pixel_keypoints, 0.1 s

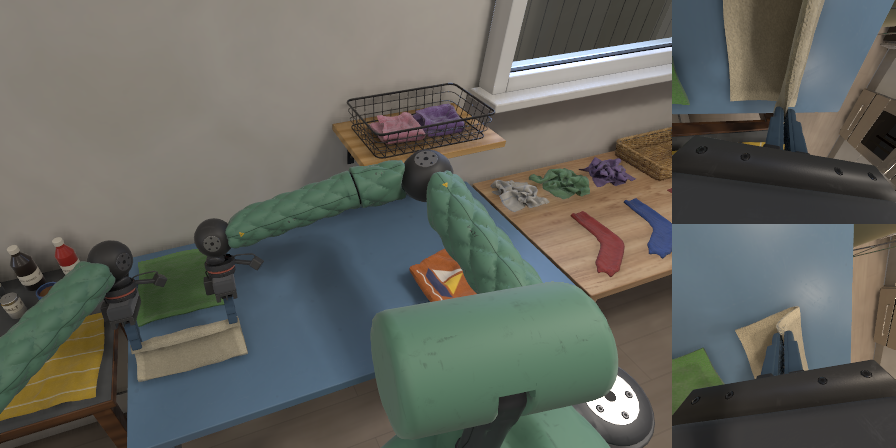R -252 226 1064, 12 94 33, 28 29 -92, 4. L -459 274 1010, 12 94 33, 29 28 -92, 4. Base. Camera 1714, -1 -77 -64

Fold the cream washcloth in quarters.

R386568525396632517397636523 L289604526302675523303669517 B500500500
